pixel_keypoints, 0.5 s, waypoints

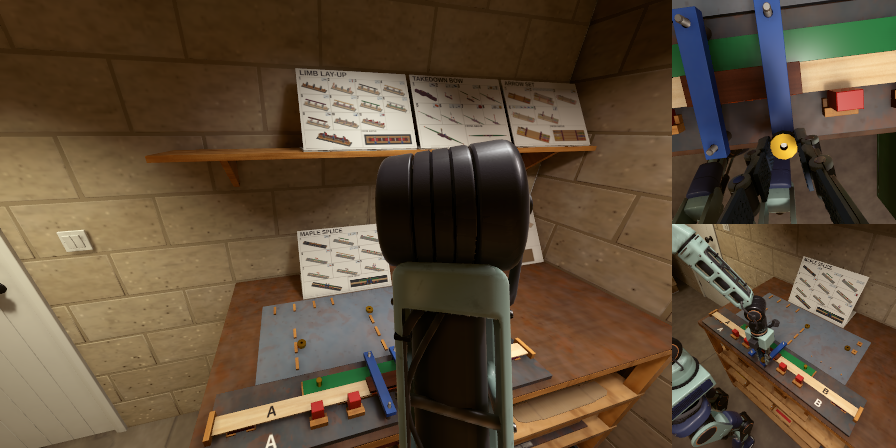R 214 419 561, 0 92 39, 93 -14 34, 27. Base. Camera 691, 0 -92 -39

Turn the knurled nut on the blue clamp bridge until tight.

R591700498576741531591755466 B500500500
